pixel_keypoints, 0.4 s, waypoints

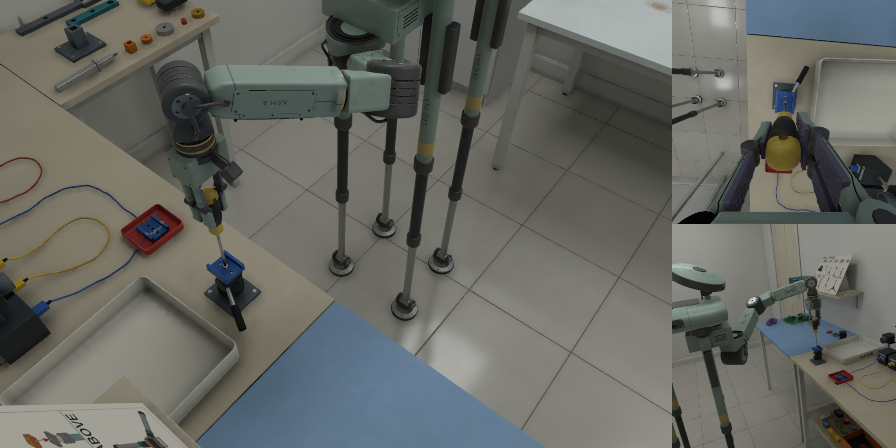R -216 -28 1024, 1 65 76, -59 62 -52, 31. Base. Camera 1025, -1 -65 -76

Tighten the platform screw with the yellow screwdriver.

R363405502388479489365479516 B500500500
